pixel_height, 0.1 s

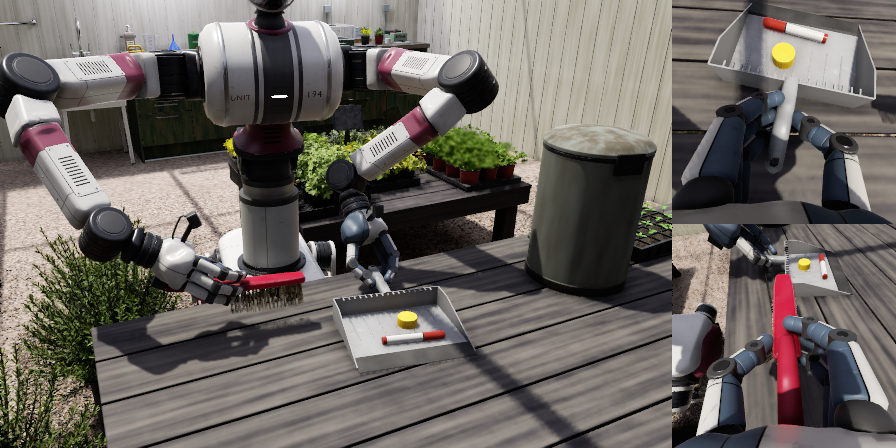R -182 509 927, 84 50 22, 27 -4 -96, 26, tips 0 -20 144, 23 8 143, 0 24 147, -23 14 145. L 89 564 1044, 28 70 -66, -92 1 -38, 13, tips 0 16 143, 23 -9 146, 0 -15 146, -23 -7 146. Camera 608, 0 39 92, 100 0 0

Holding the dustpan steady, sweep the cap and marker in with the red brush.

R229283089499489500485t500517493i500500500m500476491r500496498 L378278041501481500487t500479490i500505499m500519492r500508497
